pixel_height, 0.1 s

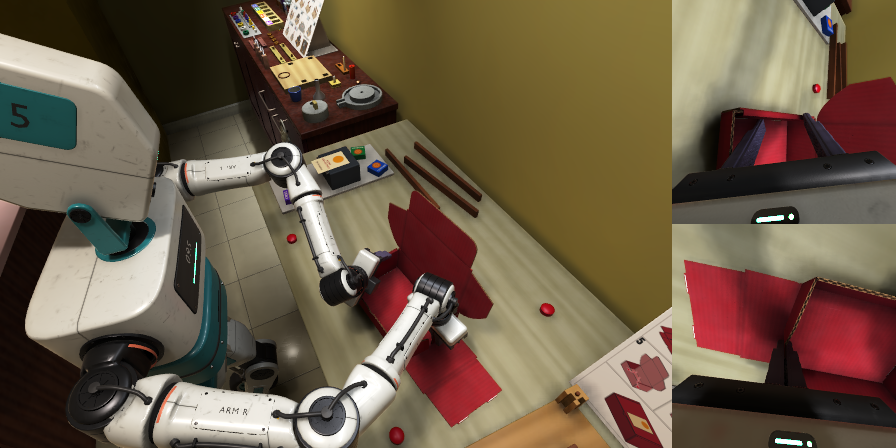R 154 857 390, 15 98 11, -56 -1 83, 2. L 27 811 571, 35 68 64, 51 -71 48, 71. Base. Camera 874, -8 74 67, 99 11 0

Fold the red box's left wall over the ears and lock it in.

R437341001499499501498 L378271039495496506498 B500500500
